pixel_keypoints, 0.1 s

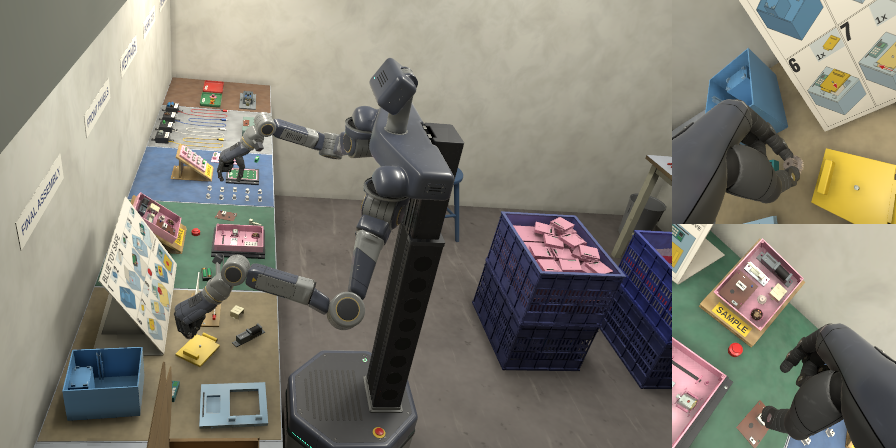R -382 -165 2128, -13 84 53, -97 0 -24, 27, tips 15 18 125, 15 75 126, 6 44 74, -10 40 66, -22 39 60. L -396 291 1596, -14 84 53, 94 -6 34, 1, tips 15 -35 124, 16 -57 125, 6 -45 64, -10 -42 56, -22 -42 51. Base. Camera 1255, 13 -84 -53

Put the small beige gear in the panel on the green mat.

R395385500401430501385430499t500500500i500500500m500500500l500500500 L361583531363633528359633531t501489497i502511496m500500499r500500500l500500500 B500500500
